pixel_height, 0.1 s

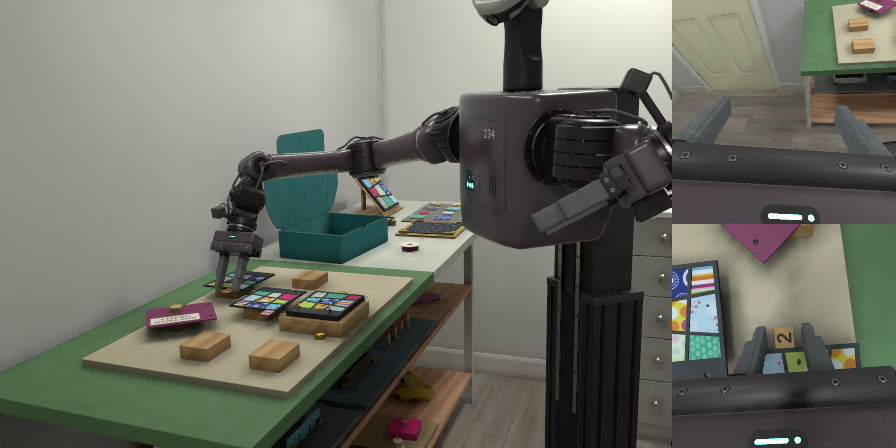R -264 437 1482, -22 86 -45, -89 0 45, 36. L 226 159 728, -85 49 19, 35 23 91, 110. Base. Camera 491, -1 20 98, 100 5 0

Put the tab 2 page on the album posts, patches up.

R227284054500500500464 L549220333500500500500 B500500500
